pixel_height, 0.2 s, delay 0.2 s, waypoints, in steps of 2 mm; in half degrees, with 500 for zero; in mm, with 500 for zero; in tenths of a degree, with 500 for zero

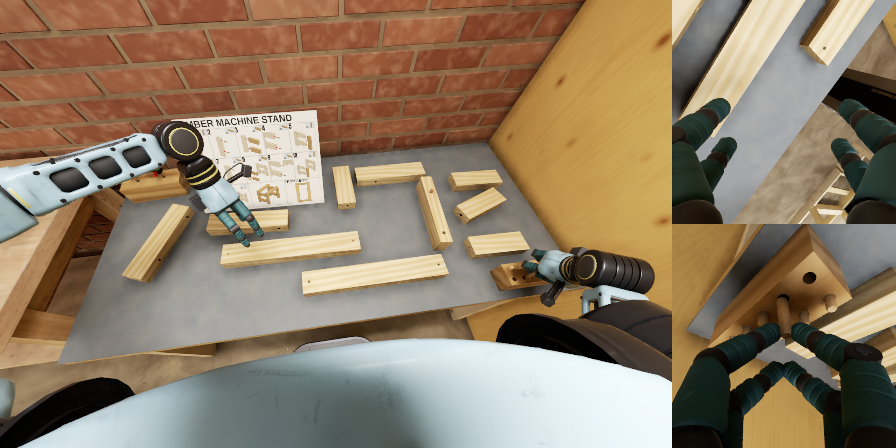R 529 577 214, 29 88 37, -80 0 61, 6, tips 18 -9 131, 19 12 131, -19 6 131, -19 -7 131. L -221 483 276, 27 92 -29, 65 -40 -64, 84, tips 19 50 131, 19 -50 131, -19 -49 131, -19 50 131. Base. Camera 1449, 0 86 51, 100 0 0

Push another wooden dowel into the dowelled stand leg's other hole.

R526250447501500501494t500503499i500494498m500496498r500504498 L242227483500500500501t500500500i500500500m500500500r500500500
